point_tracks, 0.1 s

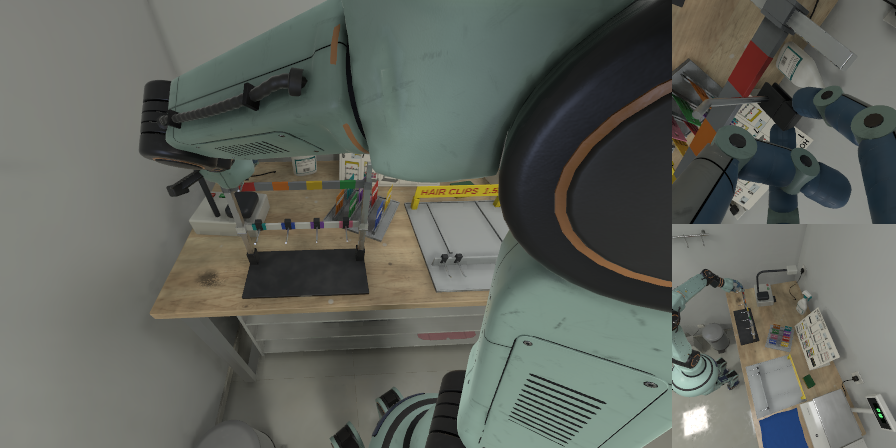R -198 -112 518, -12 -4 99, -10 -99 -5, 24, tips 0 29 102, 14 7 148, -14 7 148. Base. Camera 626, 0 -71 -71
0: (221.8, 156.4, 0.399)
1: (242.0, 179.9, 0.520)
2: (239.4, 158.8, 0.517)
3: (0.000, 0.029, 0.102)
4: (0.014, 0.007, 0.148)
5: (-0.014, 0.007, 0.148)
base: (0.000, 0.000, 0.000)

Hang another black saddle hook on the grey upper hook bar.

0: (221.9, 157.0, 0.400)
1: (241.7, 176.6, 0.520)
2: (239.9, 162.5, 0.518)
4: (0.006, 0.006, 0.146)
5: (-0.007, 0.006, 0.146)
